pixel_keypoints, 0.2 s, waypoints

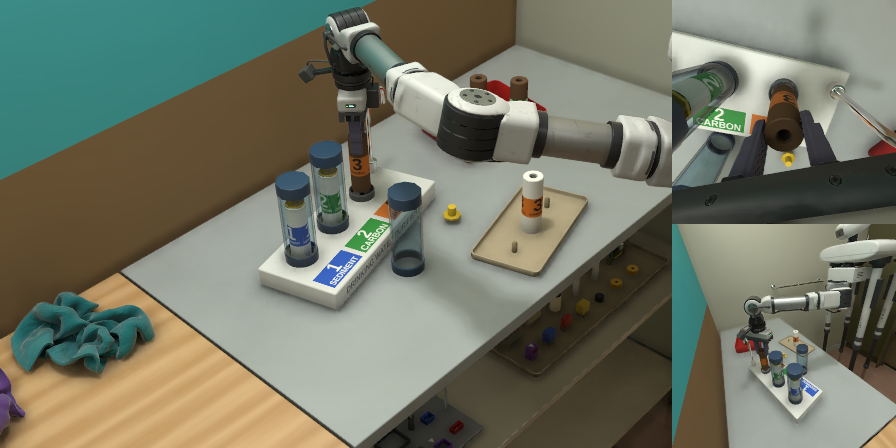R 40 -151 1796, 8 80 59, 10 -60 79, 35. Base. Camera 1949, -8 -80 -59

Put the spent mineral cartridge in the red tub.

R516284498522374506518368490 B501500500
